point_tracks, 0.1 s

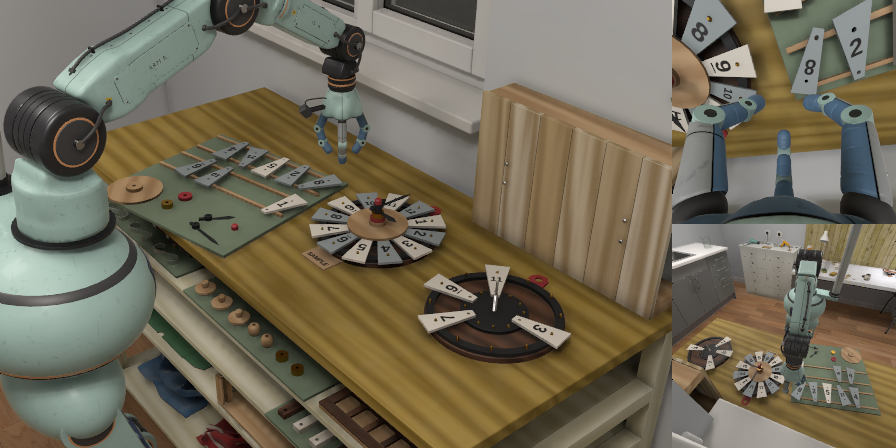R 14 -161 1956, 1 86 52, 0 -52 86, 51, tips 0 -33 147, 29 17 146, -29 17 147. Base. Camera 974, 0 -86 -51
0: (340.9, 99.1, 1.894)
1: (341.4, 157.0, 1.926)
2: (341.0, 142.7, 1.986)
3: (0.000, -0.033, 0.147)
4: (0.029, 0.017, 0.146)
5: (-0.029, 0.017, 0.147)
base: (0.000, 0.000, 0.000)

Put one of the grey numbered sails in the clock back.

0: (330.2, 107.6, 1.930)
1: (329.3, 164.3, 1.962)
2: (332.3, 150.1, 2.022)
